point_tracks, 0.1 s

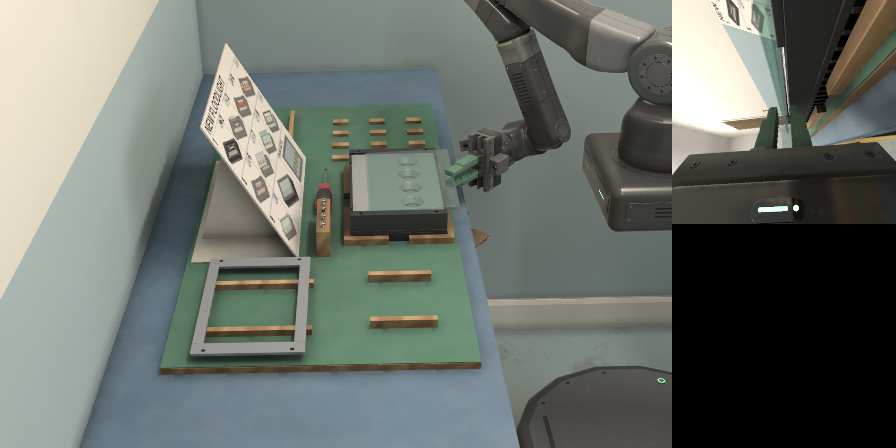R 218 -87 1914, -71 38 -59, 6 87 49, 14. Base. Camera 932, -3 -87 -49
0: (491.7, 154.4, 1.985)
1: (451.9, 168.1, 1.906)
2: (452.0, 184.2, 1.922)
base: (0.000, 0.000, 0.000)

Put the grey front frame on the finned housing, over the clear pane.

0: (500.0, 152.6, 1.986)
1: (460.5, 166.1, 1.907)
2: (460.5, 182.3, 1.923)
